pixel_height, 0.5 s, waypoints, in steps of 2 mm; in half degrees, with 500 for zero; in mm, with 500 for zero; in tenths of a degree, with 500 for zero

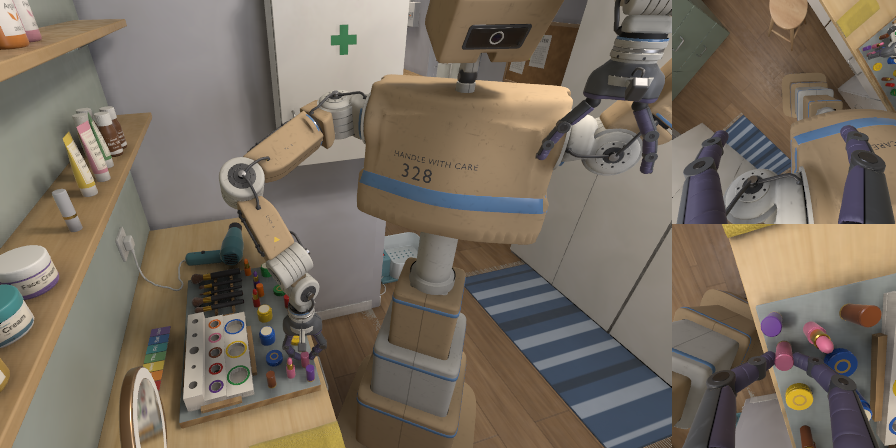R -83 776 596, 0 100 0, -100 0 -3, 15, tips 0 -16 145, 0 16 146. L 419 233 558, 0 100 0, -93 0 38, 126, tips 0 75 146, 0 -74 147. Base. Camera 1620, 0 54 84, 100 1 0

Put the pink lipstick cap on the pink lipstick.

R303349432499506500485t500511496i500485493 L592157694500500500500 B500500501
